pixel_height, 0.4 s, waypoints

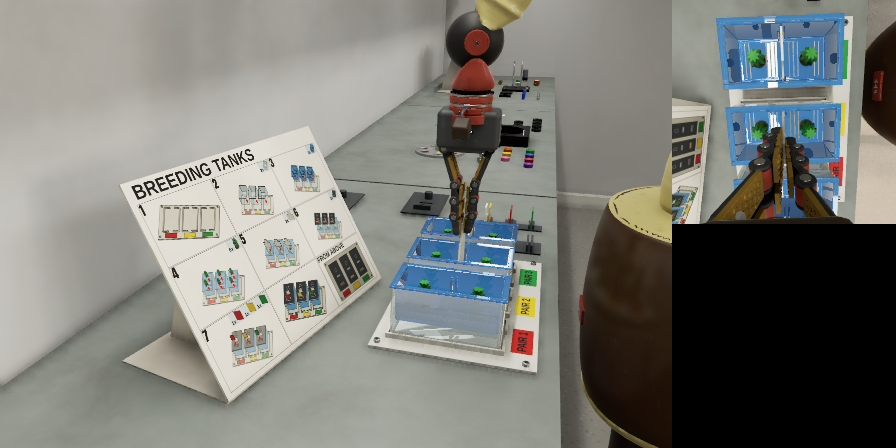R 201 338 935, 1 100 1, 95 0 -30, 2. Base. Camera 479, 0 34 94, 100 1 0

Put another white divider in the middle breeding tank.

R462226131500500500498 B500500500
